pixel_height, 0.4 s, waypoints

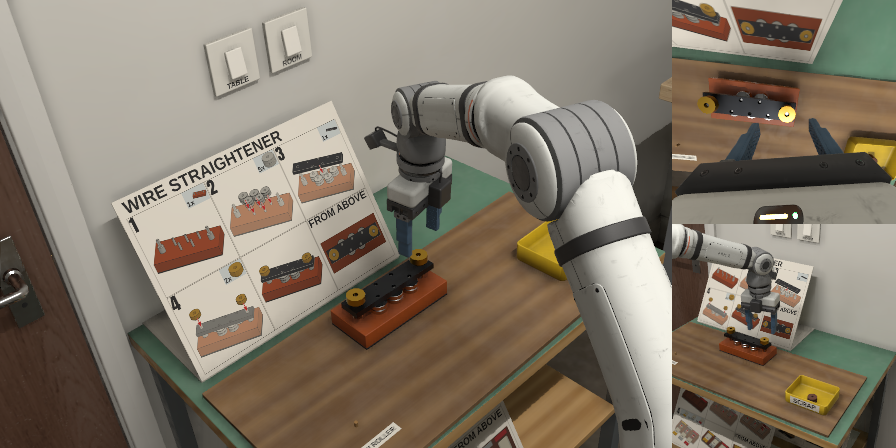R 63 696 946, -4 100 4, 62 -1 79, 70. Camera 825, -6 57 82, 100 10 0

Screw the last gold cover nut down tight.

R425234153521499528501
